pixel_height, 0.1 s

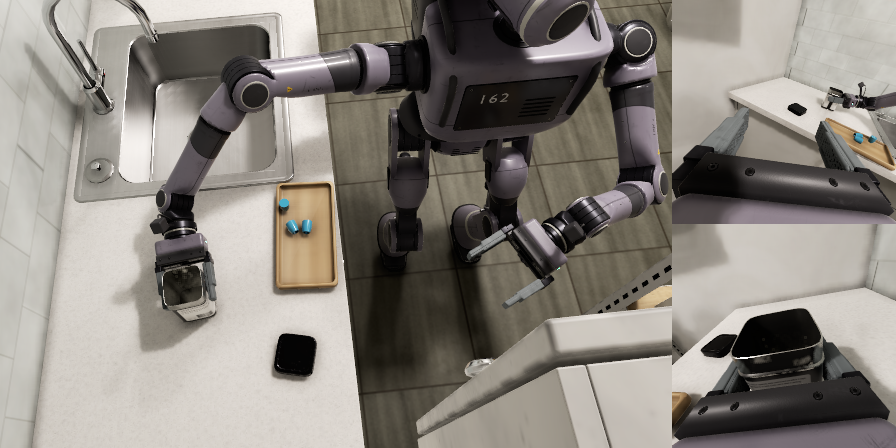R -307 994 311, 21 17 -96, -98 1 -21, 78. L 258 898 317, -86 11 -51, -51 -6 86, 94. Camera 1063, -2 90 43, 100 2 0

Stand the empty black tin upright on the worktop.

R189298067500500500490 L491276165
